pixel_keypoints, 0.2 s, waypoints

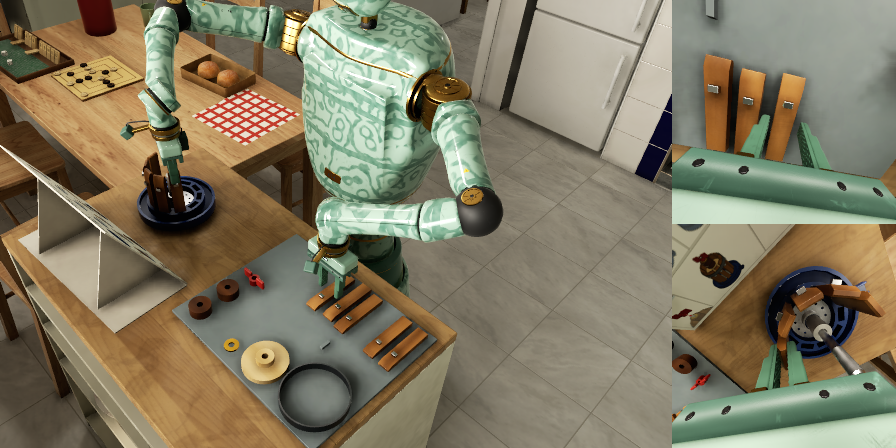R -394 -115 1441, -3 75 66, -37 -62 69, 11. L -12 142 1348, -4 75 66, -70 -50 51, 40. Base. Camera 1033, 4 -75 -66

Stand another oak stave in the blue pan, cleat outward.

R331369503340434506338428500 L496537502 B500500500
